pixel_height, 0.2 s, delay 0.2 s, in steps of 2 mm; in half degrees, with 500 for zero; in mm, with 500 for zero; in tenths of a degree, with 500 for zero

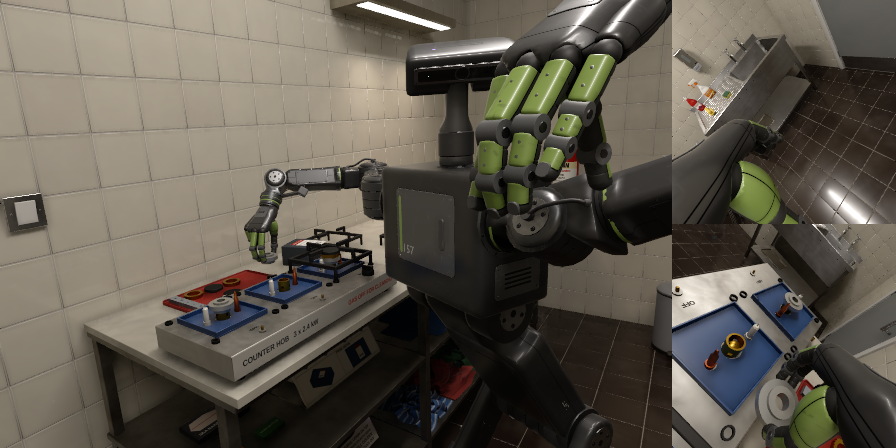R -219 343 1226, 0 100 1, -41 1 -91, 48, tips 15 14 124, 24 78 125, 6 76 125, -10 42 56, -22 42 51. L 146 48 312, 0 100 0, 89 0 46, 96, tips 15 12 123, 21 -106 124, 4 -106 125, -13 -107 122, -28 -104 102. Base. Camera 1350, -1 21 98, 100 6 0

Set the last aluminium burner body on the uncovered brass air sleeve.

R273253512499466500485t501521496i499488498m500489497r500500500l500500500 L547183651 B500500500
